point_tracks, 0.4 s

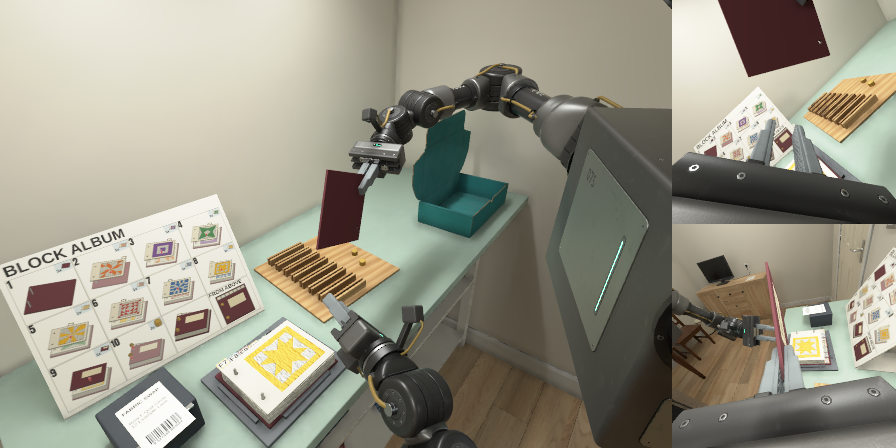R 49 -75 751, -43 74 -52, -87 -18 46, 4. L 0 141 637, -50 -43 75, 53 54 66, 24. Base. Camera 620, -5 -87 -50
0: (380.4, 149.2, 0.814)
1: (364.2, 187.2, 0.745)
2: (353.7, 185.5, 0.756)
10: (374.9, 352.8, 0.546)
11: (341.5, 309.4, 0.651)
12: (328.0, 299.5, 0.623)
base: (0.000, 0.000, 0.000)

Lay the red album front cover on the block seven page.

0: (365.0, 162.0, 0.826)
1: (354.4, 189.7, 0.733)
2: (344.8, 188.5, 0.738)
10: (356.5, 341.7, 0.529)
11: (341.2, 287.7, 0.634)
12: (322.7, 279.4, 0.608)
base: (0.000, 0.000, 0.001)
